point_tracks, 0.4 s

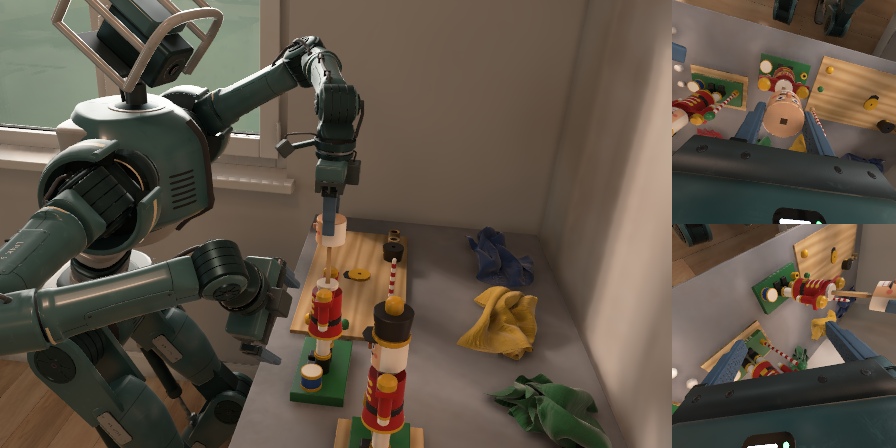R -82 146 933, 29 43 85, 21 -90 38, 110. L -9 -4 1076, -5 91 41, 12 -40 91, 51. Base. Camera 1501, 5 -91 -41
0: (248.5, 293.0, 0.831)
1: (270.5, 361.2, 0.908)
2: (291.5, 279.1, 0.958)
10: (333.3, 155.3, 1.027)
11: (332.2, 212.9, 1.108)
12: (327.1, 228.9, 1.044)
base: (0.000, 0.000, 0.000)

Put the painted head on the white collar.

10: (331.8, 179.8, 1.045)
11: (330.5, 235.6, 1.122)
12: (326.0, 250.8, 1.065)
